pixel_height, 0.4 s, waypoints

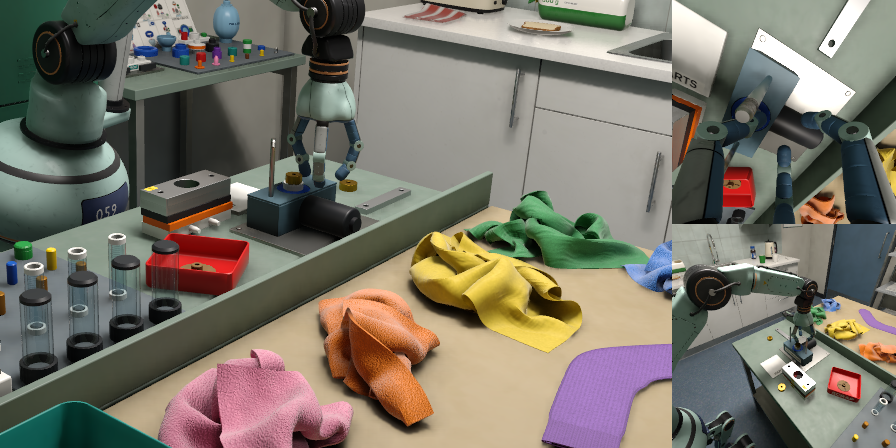R 9 478 1458, 0 100 0, 81 0 -59, 46, tips 0 -31 148, 26 16 147, -26 15 146. Base. Camera 570, 2 36 93, 100 -6 0

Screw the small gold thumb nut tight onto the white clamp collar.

R298162102500499500501t500499500i500500500m500501500 B500500500
